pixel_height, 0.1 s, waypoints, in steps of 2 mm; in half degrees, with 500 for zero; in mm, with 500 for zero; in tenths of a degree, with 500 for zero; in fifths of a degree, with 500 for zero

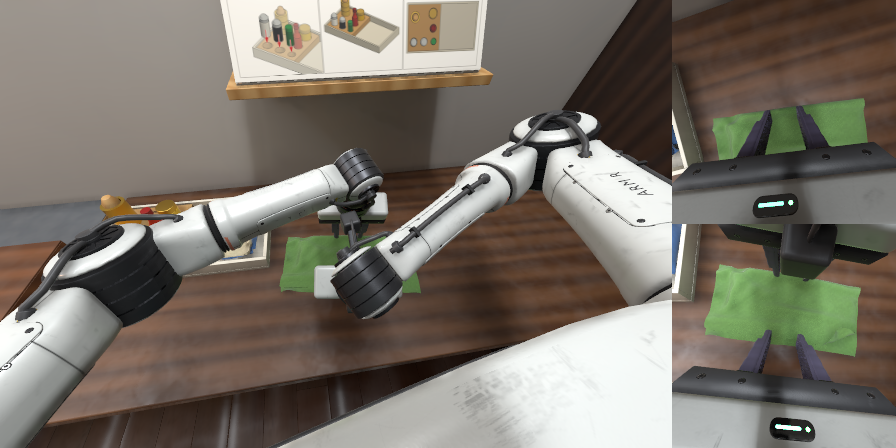R 32 469 249, 0 88 47, 100 0 0, 46. L 30 466 382, -1 94 35, 100 0 0, 46. Base. Head -19 49. Camera 1306, 0 75 66, 100 0 0

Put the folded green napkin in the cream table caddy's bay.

R350282415500500500500 L347234415 B500500500 E501500
